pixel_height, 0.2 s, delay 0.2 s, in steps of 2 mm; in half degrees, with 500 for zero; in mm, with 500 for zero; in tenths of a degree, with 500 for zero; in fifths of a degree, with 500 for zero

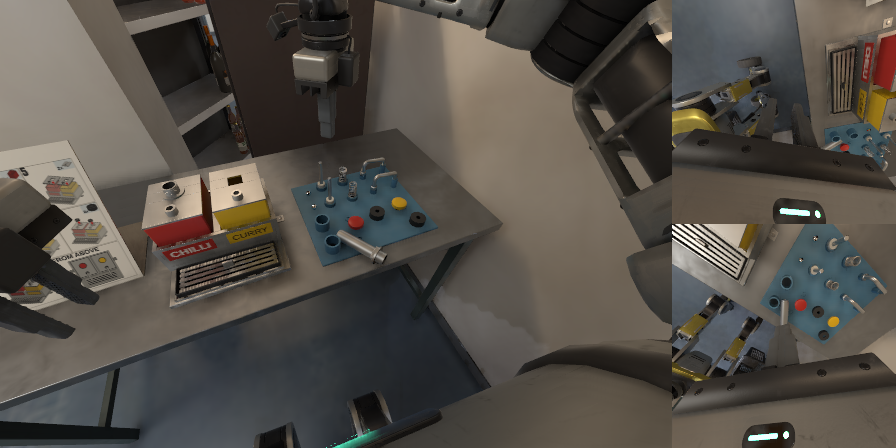R -14 212 404, 0 100 0, 35 0 94, 0. L -261 235 94, 0 100 0, 10 0 100, 22. Base. Head -17 49. Camera 1267, 0 75 66, 100 0 0

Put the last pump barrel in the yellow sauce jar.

R327128528500500500500 L066311516500500500500 B439507375
